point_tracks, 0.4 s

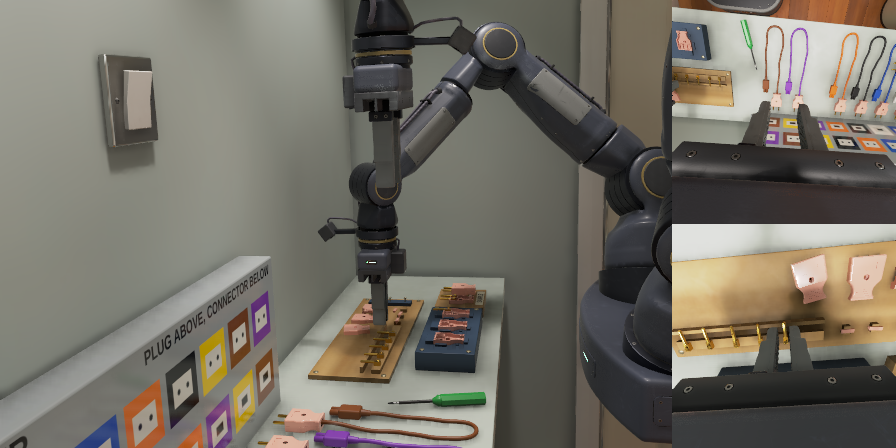R 75 154 1181, 5 98 18, 24 -19 95, 12. L 60 -56 799, 6 98 18, -25 19 -95, 30. Base. Camera 417, -5 -98 -18
0: (376.7, 245.2, 1.159)
1: (377.9, 317.7, 1.166)
2: (381.3, 311.7, 1.196)
10: (383.1, 65.9, 0.777)
11: (383.6, 176.3, 0.775)
12: (391.4, 171.0, 0.823)
base: (0.000, 0.000, 0.000)

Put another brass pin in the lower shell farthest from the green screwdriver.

0: (377.0, 248.9, 1.160)
1: (377.9, 321.4, 1.167)
2: (381.4, 315.4, 1.197)
10: (383.1, 65.9, 0.777)
11: (383.7, 176.3, 0.775)
12: (391.5, 171.0, 0.823)
